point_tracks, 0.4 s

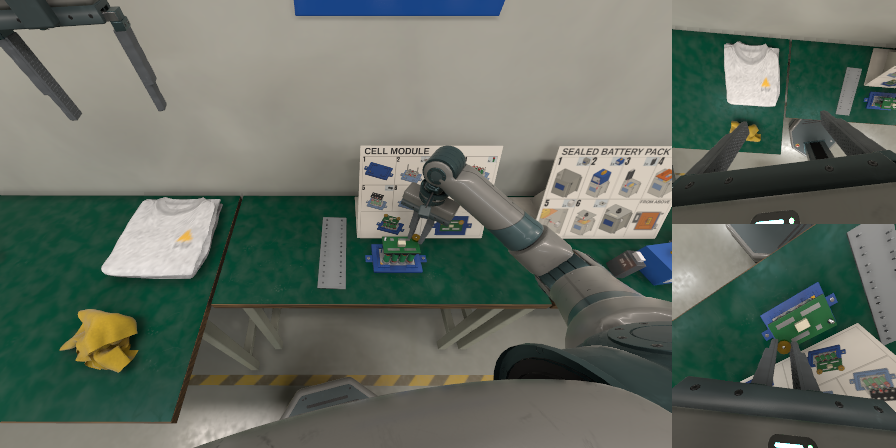R 237 36 766, 2 62 79, -79 -48 39, 22. L -379 -204 450, 0 61 79, 98 -17 13, 128. Base. Camera 1534, 0 -61 -79
0: (426.3, 208.2, 0.672)
1: (422.4, 238.8, 0.758)
2: (409.3, 231.7, 0.774)
10: (56.6, 19.5, 0.355)
11: (161.0, 100.2, 0.460)
12: (67.6, 109.9, 0.440)
base: (0.000, 0.000, 0.000)

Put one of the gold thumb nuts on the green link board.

0: (425.5, 208.6, 0.672)
1: (415.8, 238.4, 0.761)
2: (414.9, 232.8, 0.773)
10: (56.4, 19.5, 0.355)
11: (160.9, 100.2, 0.460)
12: (67.5, 109.9, 0.440)
